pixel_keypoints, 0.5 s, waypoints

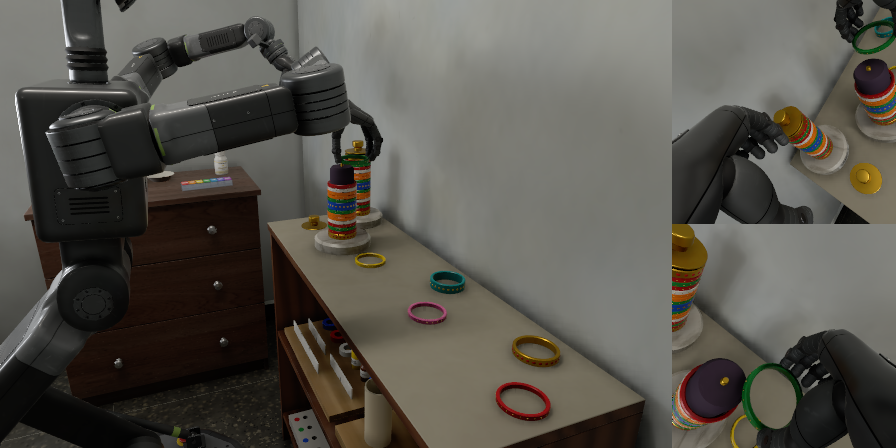R 41 -159 1137, 1 94 33, 90 -15 40, 64, tips 14 8 125, 21 88 125, 4 87 125, -12 82 122, -27 84 109. L -101 -320 1330, 1 94 33, -98 -5 18, 67, tips 15 -6 124, 21 -88 125, 4 -88 125, -13 -88 121, -27 -90 108. Base. Camera 475, -1 -94 -34

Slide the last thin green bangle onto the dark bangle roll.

R505316536492394538517389533t501518499i499488500m500494499r500500500 L461255500446324500479324499t500500500i500500500m500500500r500500500l500500500 B500500500
